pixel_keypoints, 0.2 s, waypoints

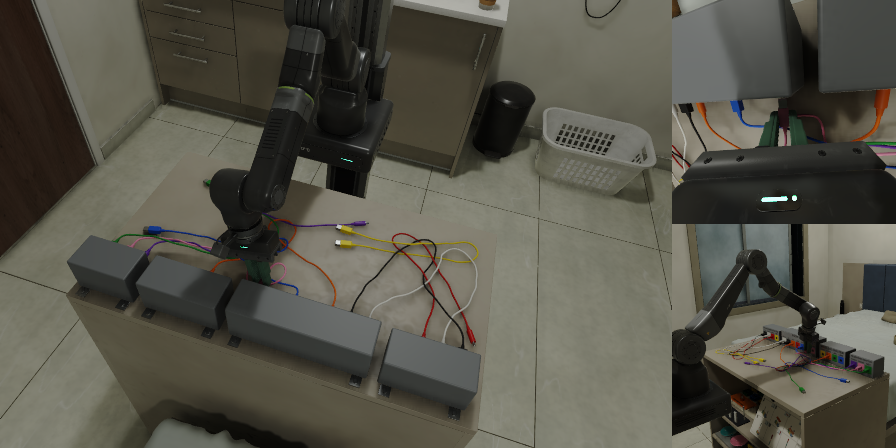R -158 118 1017, 13 82 56, -93 -9 35, 14. Base. Camera 1739, 7 -67 -74

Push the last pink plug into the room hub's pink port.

R412517502429586504422583499 B500500500
